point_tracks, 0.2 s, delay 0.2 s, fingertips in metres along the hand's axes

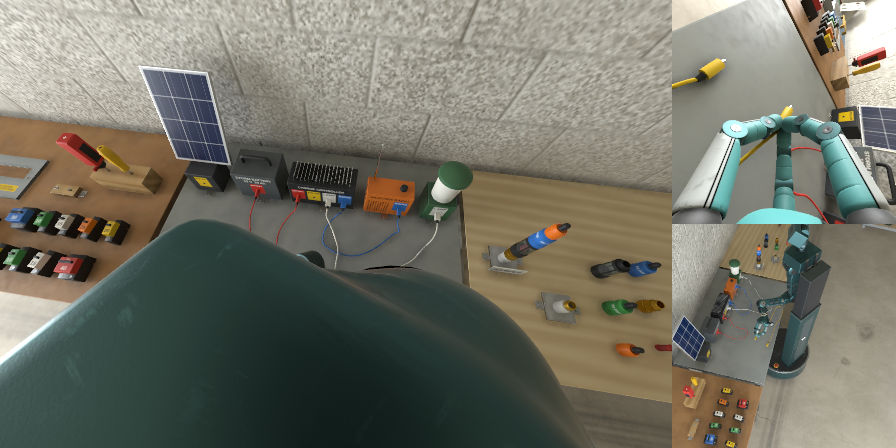R -262 151 710, -82 -7 57, 8 -100 -1, 2, tips 0 -11 152, 5 3 150, -9 5 152. Base. Head 41 64. Camera 769, 0 -44 -90
0: (271.5, 285.1, 0.642)
1: (242.9, 279.8, 0.710)
2: (243.5, 272.2, 0.710)
3 thumb: (0.000, -0.011, 0.152)
4 index: (0.005, 0.003, 0.150)
5 middle: (-0.009, 0.005, 0.152)
base: (0.000, 0.000, 0.000)
head: (0.723, 1.120)

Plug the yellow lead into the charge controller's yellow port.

0: (281.9, 269.8, 0.642)
1: (259.8, 252.1, 0.723)
2: (262.6, 246.0, 0.721)
3 thumb: (0.000, -0.007, 0.150)
4 index: (0.003, 0.002, 0.149)
5 middle: (-0.004, 0.002, 0.149)
